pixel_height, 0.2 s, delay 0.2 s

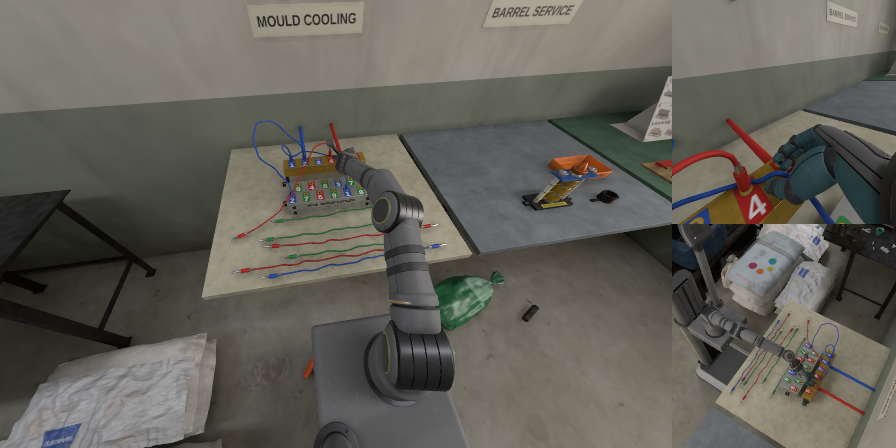R 16 547 791, -50 61 61, 77 0 63, 20, tips 12 23 104, 20 55 106, 6 55 105. Base. Head -9 52. Camera 674, 0 78 62, 100 0 0

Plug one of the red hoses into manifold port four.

R338155136506505504504t501499500i500502500m500503501 B500500500
